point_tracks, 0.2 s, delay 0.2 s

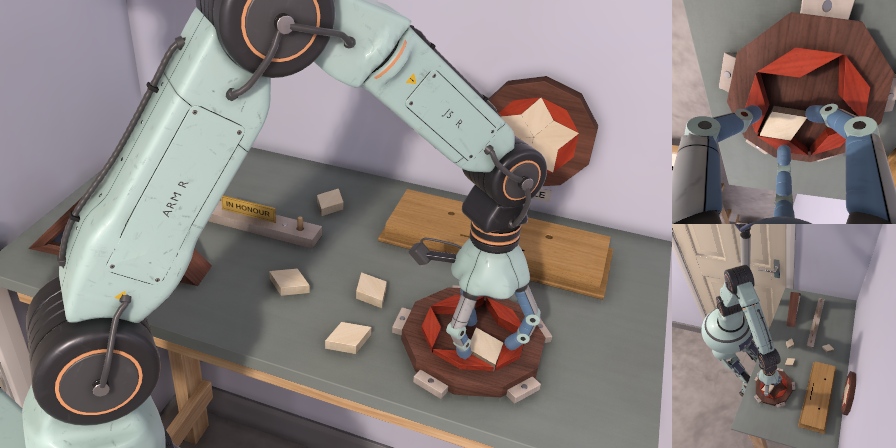R 194 147 977, 1 85 53, 71 -38 59, 59, tips 0 -38 147, 32 18 146, -32 19 147. Base. Camera 1621, 1 -80 -59
0: (490.6, 259.3, 0.913)
1: (463.2, 347.7, 0.954)
2: (498.6, 320.0, 1.000)
3: (0.000, -0.038, 0.147)
4: (0.032, 0.018, 0.146)
5: (-0.032, 0.019, 0.147)
base: (0.000, 0.000, 0.000)

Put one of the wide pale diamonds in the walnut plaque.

0: (488.4, 257.7, 0.918)
1: (464.9, 349.6, 0.949)
2: (500.2, 323.6, 0.997)
4: (0.033, 0.018, 0.146)
5: (-0.032, 0.018, 0.146)
